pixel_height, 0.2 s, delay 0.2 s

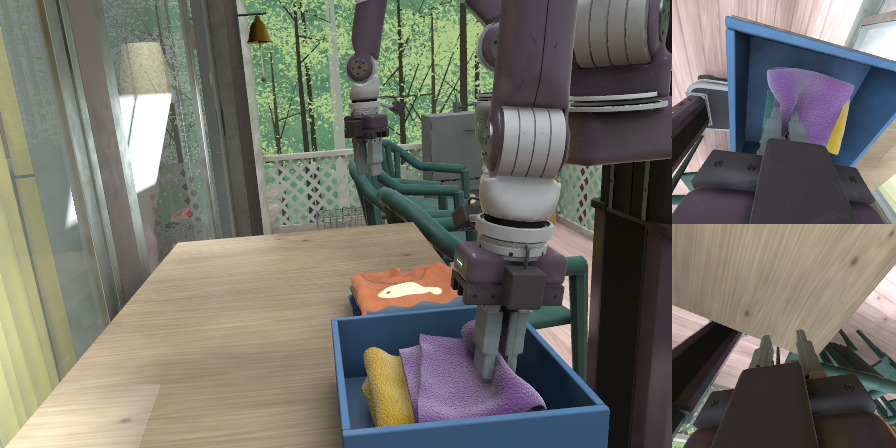R 60 190 1170, 1 100 0, -64 0 77, 35. L 141 286 476, -12 99 0, -99 -12 -8, 12. Base. Camera 373, -2 26 97, 100 8 0

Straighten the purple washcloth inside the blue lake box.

R368169183 L493361088500500499515 B500500500
